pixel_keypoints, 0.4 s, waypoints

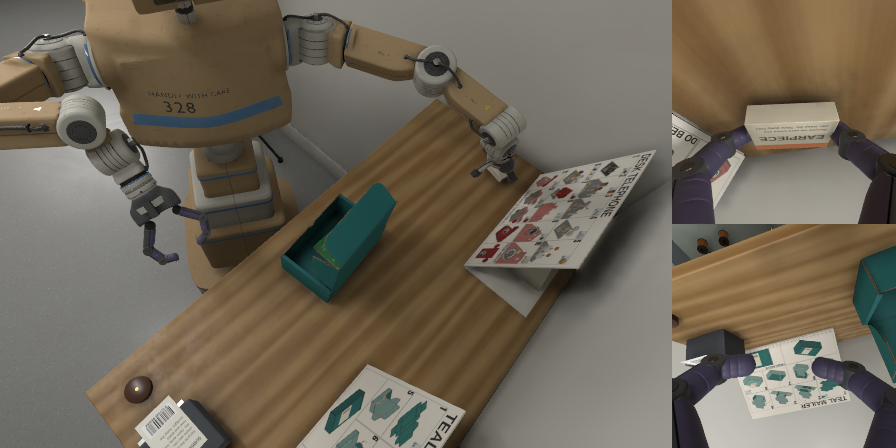R -299 59 791, 46 81 38, 84 -53 11, 44, tips 0 -31 130, 0 30 131. L 488 -162 1137, 41 15 90, -51 -78 36, 64, tips 0 47 146, 0 -34 147. Base. Camera 1755, 8 -46 -88

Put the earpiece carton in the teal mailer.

R318469500339555499369528500t500500500i500500500 L656390429651402434664431435t500488499i500517496 B500500500
